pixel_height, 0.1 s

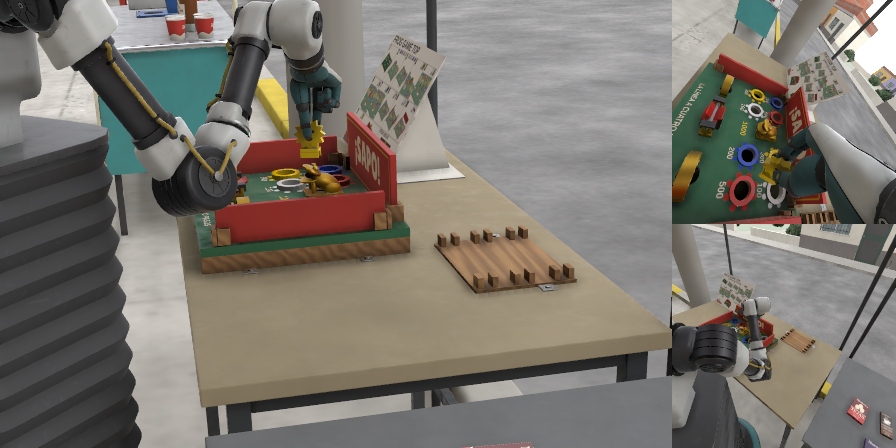R -62 389 1705, 0 100 0, 22 0 98, 5, tips 16 38 125, 23 58 126, 7 57 125, -10 43 56, -22 41 51. Base. Camera 600, -1 31 95, 100 4 0

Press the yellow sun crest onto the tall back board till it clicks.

R319121218500522500495t502520493i498489496m499490495r500500500l501499501 B500500500
